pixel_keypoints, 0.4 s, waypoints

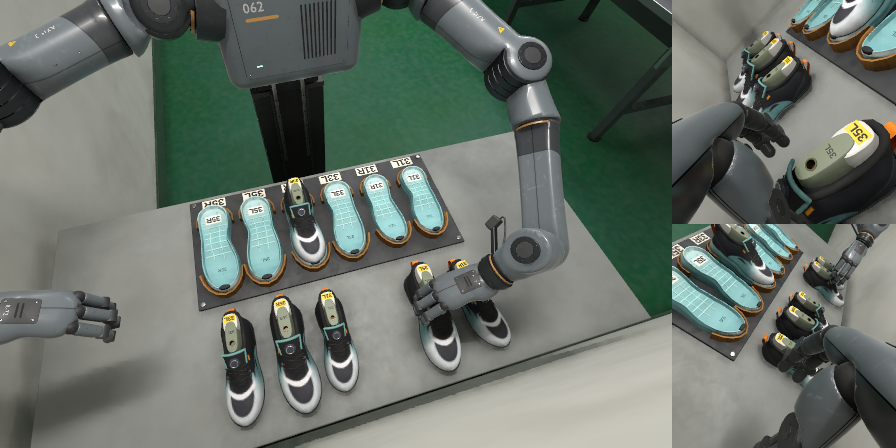R -416 159 550, -15 51 85, 97 -10 23, 73, tips 17 2 123, 28 91 125, 6 91 125, -17 91 121. L 219 160 713, 0 55 83, 97 -22 14, 77, tips 16 0 123, 28 -93 125, 6 -93 124, -17 -94 121. Base. Camera 796, 1 -49 -87

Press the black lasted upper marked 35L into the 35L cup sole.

R200609500213651501274638499t500500500i500500500m500499500r500500500 L610592571612618559579631564t501490501i500506500m500505500r501505500 B500500500
